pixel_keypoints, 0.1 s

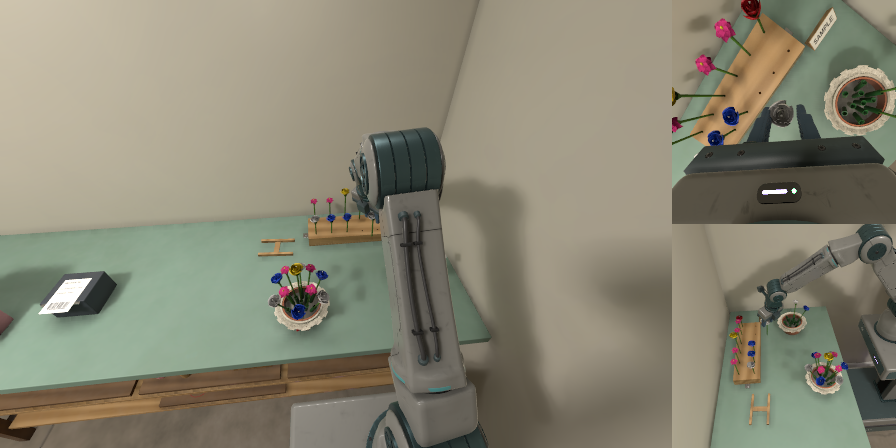R 124 -25 877, 21 54 82, 73 47 -50, 35. Base. Camera 737, 0 -75 -67

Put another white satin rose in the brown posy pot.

R536472441537497448548507451 B500500500
